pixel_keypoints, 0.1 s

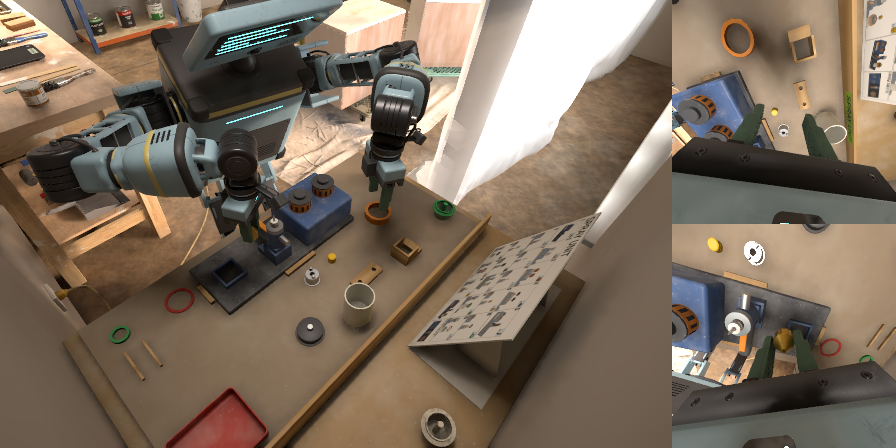R -186 16 841, -5 68 73, -26 70 -66, 27. L 97 -64 877, -4 68 73, 29 71 -64, 54. Base. Camera 835, 5 -67 -74

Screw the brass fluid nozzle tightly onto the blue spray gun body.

R421420507428474502424492510 L548393500
